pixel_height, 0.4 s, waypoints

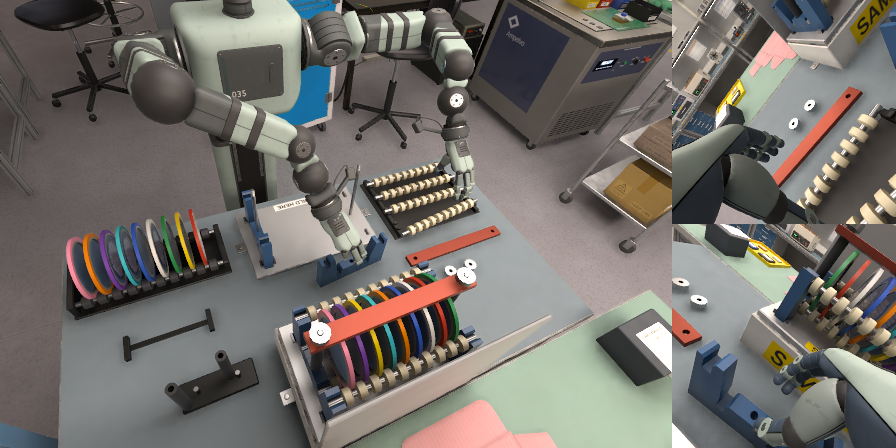R 94 646 454, 25 96 14, 49 0 -87, 36, tips 12 15 104, 20 64 105, 5 64 105, -8 34 55. L 338 611 648, 0 100 0, -41 0 91, 81, tips 13 10 103, 18 -89 104, 3 -89 105, -11 -90 102. Base. Camera 734, 7 77 63, 100 -9 0

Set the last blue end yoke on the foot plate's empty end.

R349262033501500500501t500500500i500499500m500501500r500500499 L446183123 B500500500
